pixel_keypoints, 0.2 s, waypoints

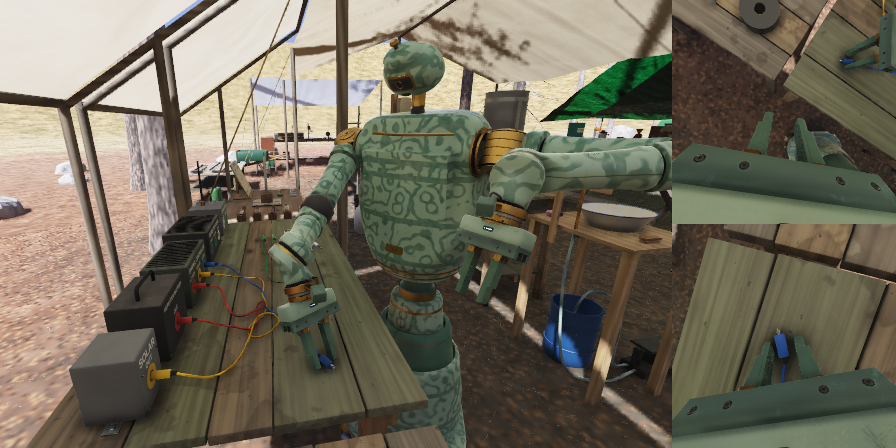R -25 259 643, 29 96 -2, -75 22 -62, 30. L 232 114 561, -34 94 6, -52 -24 82, 31. Base. Camera 447, -1 -96 -29

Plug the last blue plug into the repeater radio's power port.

R468609500490694486482702515 L660499500 B500500500
